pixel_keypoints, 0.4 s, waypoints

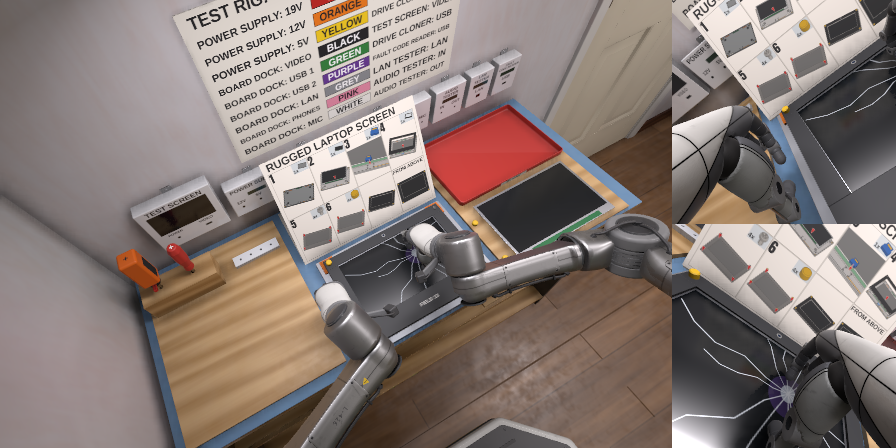R 205 85 981, 9 51 85, -43 -75 50, 34, tips 14 16 126, 16 85 127, 7 47 80, -11 43 71. L 13 203 894, 11 53 84, 46 72 -51, 11, tips 16 -31 122, 18 -70 124, 7 -47 80, -11 -43 71. Base. Camera 1726, -10 -52 -85

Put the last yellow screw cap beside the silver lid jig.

R583518508585566507572537510t499496502i500500499m500500500r500500500 L489541563499583555492565558t500500500i500500500m499500500r500500500 B500500500
